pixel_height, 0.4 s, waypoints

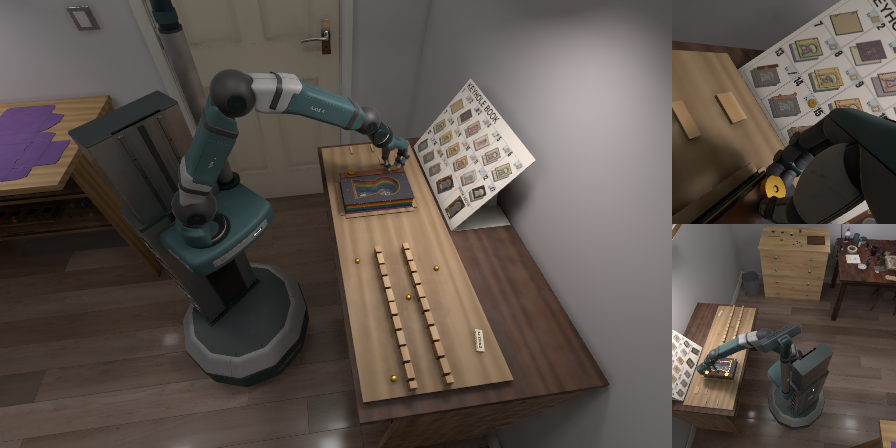R 180 725 840, 5 100 -7, 89 -1 45, 16, tips 13 28 124, 24 58 125, 7 59 126. Base. Camera 811, -1 77 63, 100 2 0

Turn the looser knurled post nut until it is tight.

R393165085510515505485t505523493i498491496m499489495
